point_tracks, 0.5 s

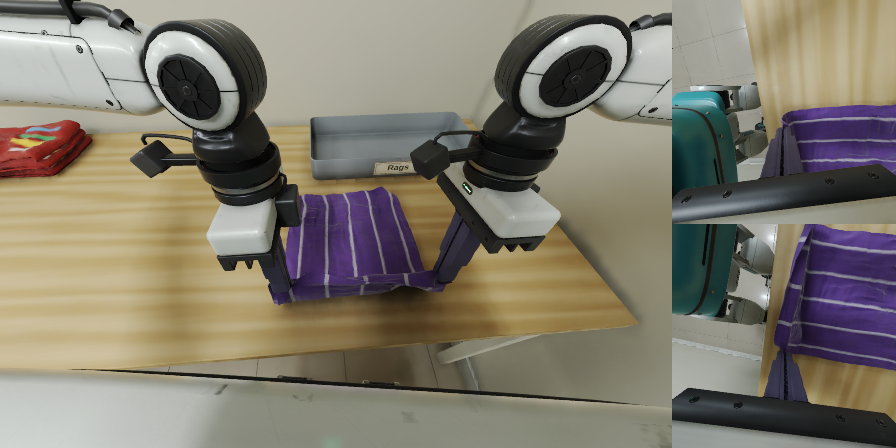R 167 71 350, 1 73 68, -8 -68 73, 2. L -82 85 338, 2 73 68, -7 -68 73, 1. Base. Head 3 53. Camera 436, 0 -61 -80
0: (476.2, 208.6, 0.268)
1: (447.3, 275.6, 0.342)
2: (441.2, 263.6, 0.358)
10: (260.1, 220.6, 0.256)
11: (280.5, 274.3, 0.346)
12: (279.0, 286.8, 0.330)
base: (0.000, 0.000, 0.000)
head: (0.052, 0.921)

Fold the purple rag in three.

0: (474.6, 206.2, 0.271)
1: (446.4, 273.0, 0.345)
2: (440.8, 262.5, 0.359)
10: (260.9, 216.5, 0.260)
11: (280.7, 271.9, 0.348)
12: (279.2, 283.3, 0.333)
head: (0.053, 0.919)
